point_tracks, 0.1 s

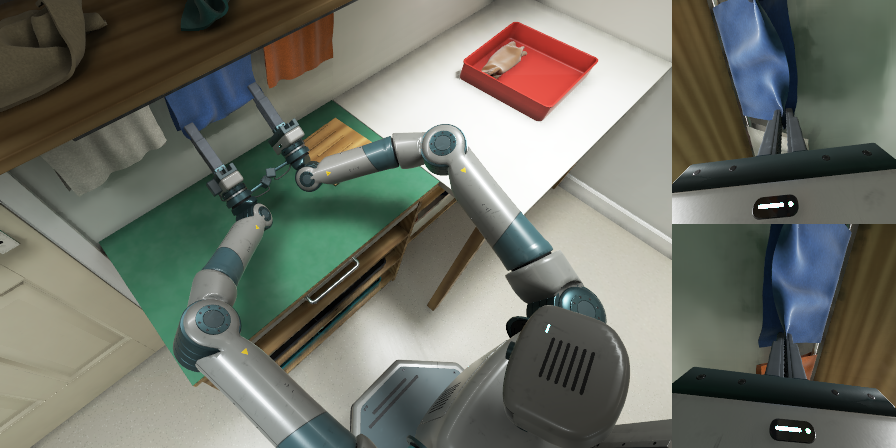R -206 -337 934, -55 -82 -17, 39 -7 -92, 3. L -343 -221 882, -54 -82 -18, -39 6 92, 9. Base. Camera 903, 0 -52 -85
0: (280.0, 129.9, 0.955)
1: (251.7, 90.3, 0.944)
2: (253.4, 86.8, 0.924)
10: (220.3, 172.4, 0.903)
11: (189.8, 131.3, 0.896)
12: (190.2, 127.7, 0.869)
base: (0.000, 0.000, 0.000)

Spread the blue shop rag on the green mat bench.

0: (279.6, 130.5, 0.960)
1: (251.4, 91.2, 0.949)
2: (253.1, 87.7, 0.929)
10: (220.3, 173.1, 0.909)
11: (190.0, 132.0, 0.899)
12: (190.3, 129.0, 0.877)
